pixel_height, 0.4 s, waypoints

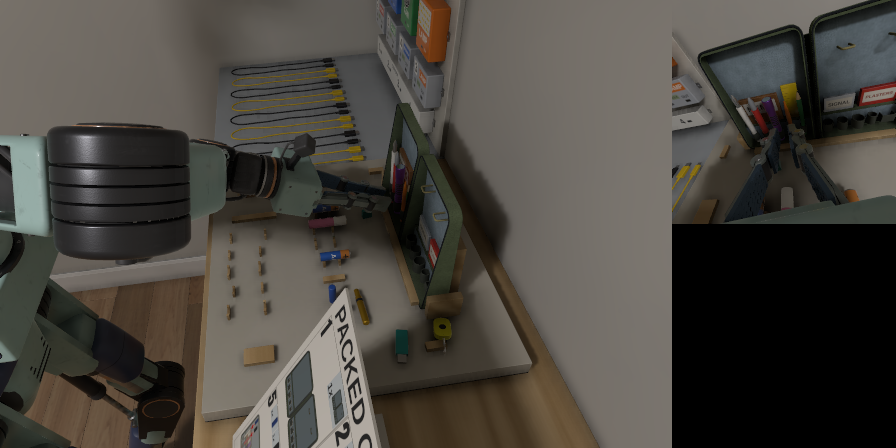R 47 529 634, 86 44 24, 27 0 -96, 16. Base. Camera 618, -2 68 73, 100 4 0

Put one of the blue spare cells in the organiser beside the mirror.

R365192089487500551503 B500500499
